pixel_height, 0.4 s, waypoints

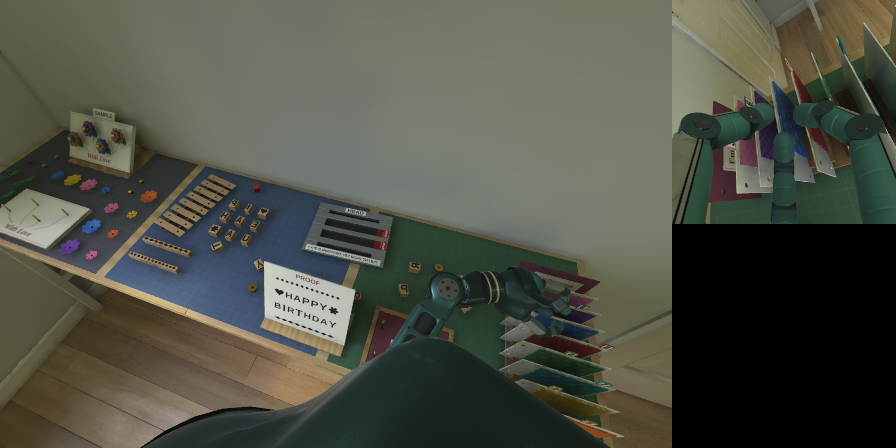R 436 597 239, 85 50 -19, -53 78 -33, 20, tips 0 -18 153, 16 9 152, -16 9 153. Base. Head -52 52. Camera 800, 0 79 62, 100 0 0

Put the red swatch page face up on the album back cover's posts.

R553314204500500500501t500500500i501500500m500501500 B575498469
